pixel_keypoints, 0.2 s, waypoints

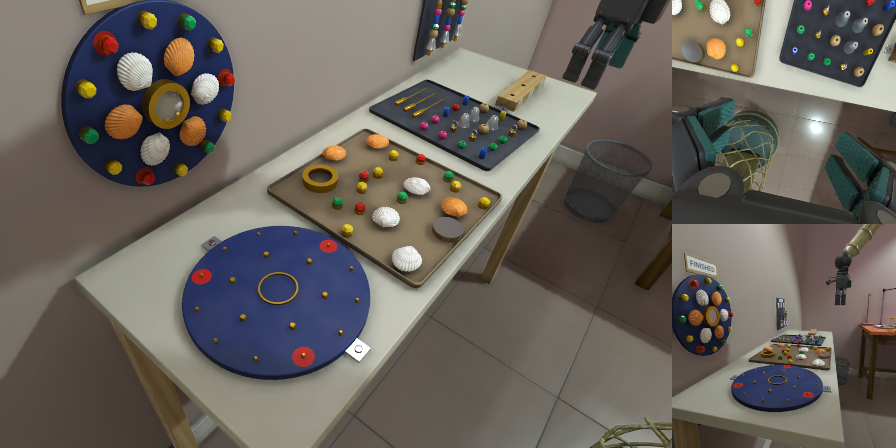R 423 -249 722, -7 73 68, 69 -46 55, 112. Base. Camera 523, 6 -73 -69

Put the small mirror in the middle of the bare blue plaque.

R790158501738292501767258500 B506500539
